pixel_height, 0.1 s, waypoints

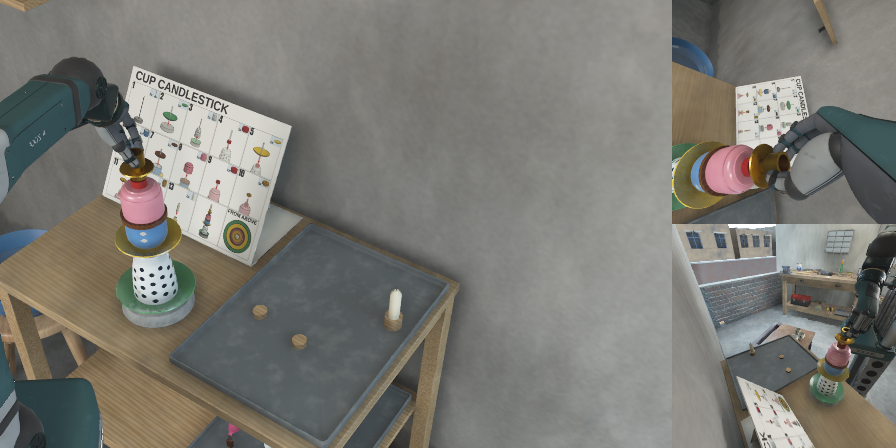R -317 770 1096, 30 95 6, -19 0 98, 21, tips 15 30 123, 24 66 124, 6 67 124. Base. Camera 1121, 2 64 77, 100 -3 0

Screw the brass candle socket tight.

R132156346500504504485t503528489i498484495m499484494 B500500500
